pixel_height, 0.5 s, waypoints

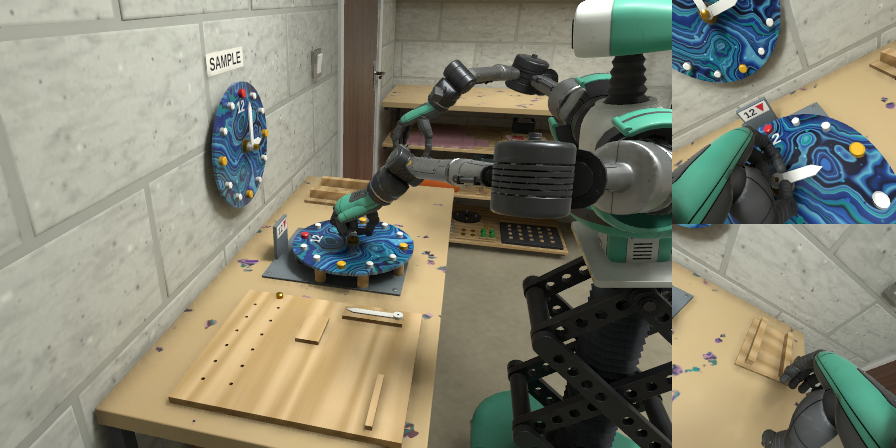R 198 373 1255, 1 100 0, -87 1 50, 60, tips 15 9 124, 21 84 126, 4 85 125, -12 85 121, -28 87 109. L 38 473 963, 2 97 23, 98 3 -21, 3, tips 17 -34 106, 18 -59 108, 7 -44 63, -10 -42 56, -22 -42 51. Base. Camera 528, 0 42 91, 100 0 0

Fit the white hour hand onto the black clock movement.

R411151155500500500499t499499500i500500500m500500500r500500500l501500500 L353234057518500495497t500493497i501507497m500500500r500500500l500500500 B500500500
